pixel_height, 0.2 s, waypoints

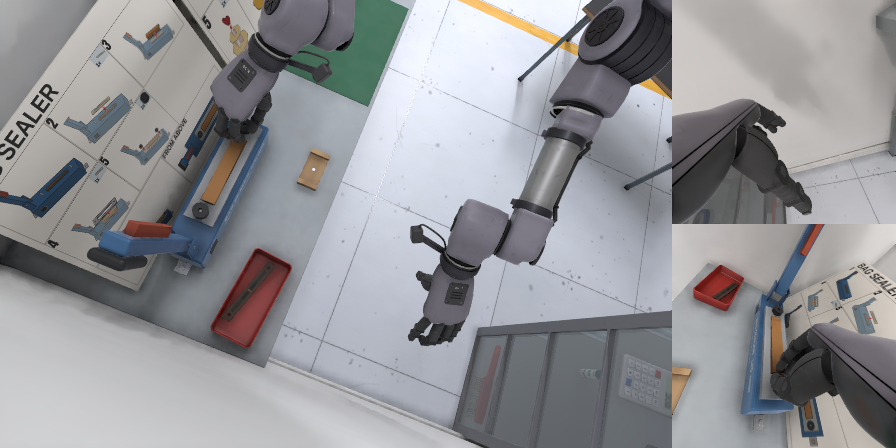R -38 686 370, 0 100 -1, -71 -1 -70, 10, tips 23 41 121, 22 65 125, 5 66 124, -11 41 62, -27 38 56. L 299 777 75, 0 100 0, 10 0 99, 96, tips 15 12 123, 26 -105 124, 5 -106 125, -16 -106 122, -40 -102 103. Base. Camera 774, 17 95 28, 98 -18 0

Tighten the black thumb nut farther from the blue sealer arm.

R245121098502500500534t490475503i501506500m500507501r500499504l501499502 L418304000500500500500 B500500500
